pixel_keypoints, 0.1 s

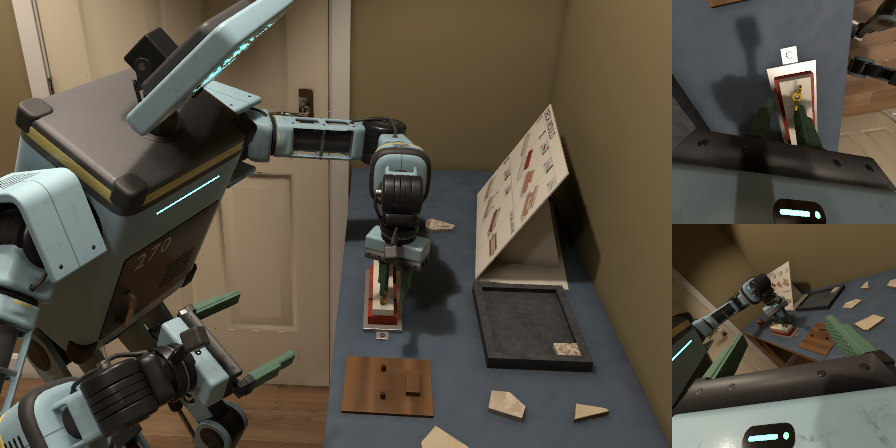R -107 142 939, 69 -28 67, 66 62 -42, 110. L 111 130 1326, -3 88 48, -89 -24 38, 30. Base. Camera 1662, 0 -88 -48

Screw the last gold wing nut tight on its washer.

R347710500 L569521494550598494578609495 B500500500
